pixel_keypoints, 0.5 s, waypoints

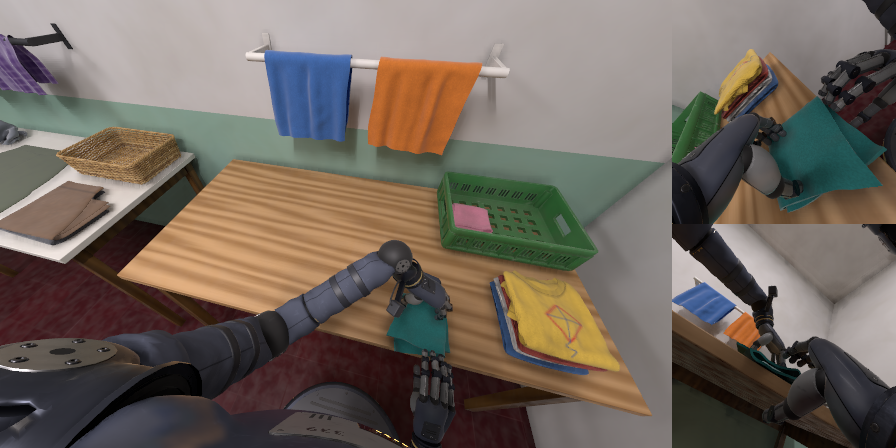R 209 340 545, 21 -63 75, 3 -76 -65, 83, tips 15 -3 125, 21 95 126, 4 95 126, -13 96 122, -28 97 106. L 227 229 599, 3 65 76, -96 -21 21, 73, tips 15 -3 124, 21 -91 126, 4 -91 125, -13 -91 122, -27 -91 109. Base. Head 14 48. Camera 626, 0 -67 -74

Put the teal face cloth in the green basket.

R589803500579716496590696505t500500500i500500500m500500500r500500500l500500500 L602632434570648445604665445t501499500i499500500m500500500r500501500l500498499 B500500500 E499500
